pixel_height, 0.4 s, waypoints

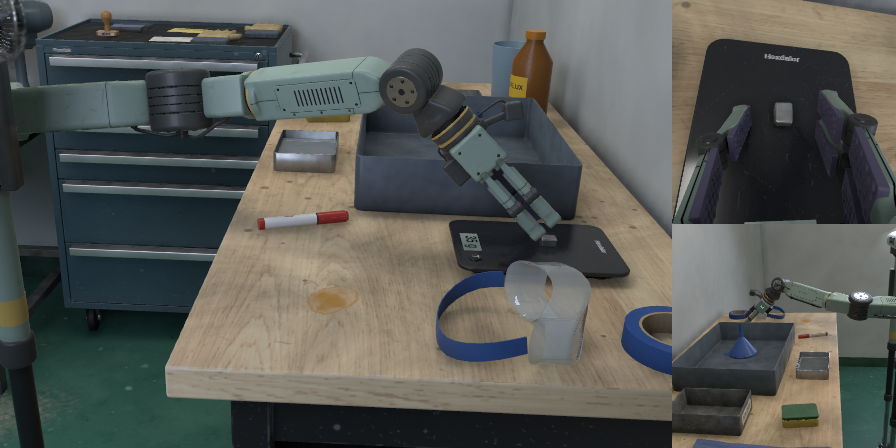R 277 380 1009, 71 69 -14, -4 -16 -99, 55. Camera 439, 1 37 93, 100 -3 0

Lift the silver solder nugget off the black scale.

R543224046500500499484
